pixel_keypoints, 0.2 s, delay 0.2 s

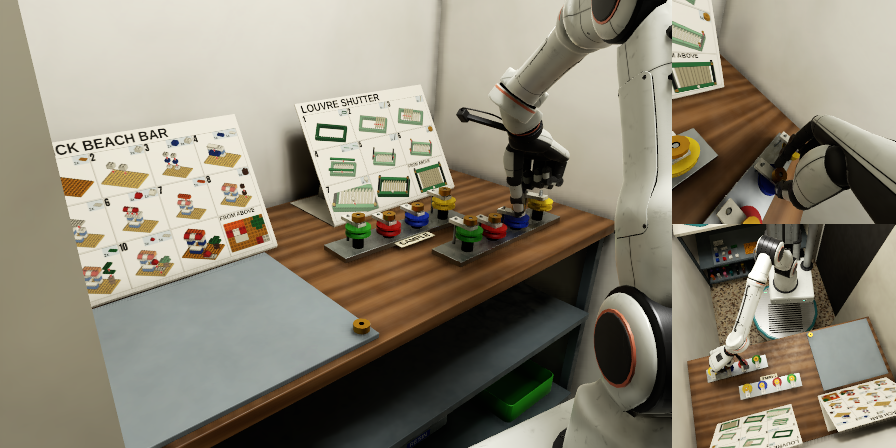R 404 -47 1149, 1 91 41, 66 -32 68, 5, tips 12 48 177, 30 85 178, 9 63 99, -14 59 88, -31 58 80. Base. Camera 1330, -1 -91 -41

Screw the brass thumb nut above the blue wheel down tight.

R688389500679469502682466498t512504499i492497499m500500500r500500500l500500500 B500500500
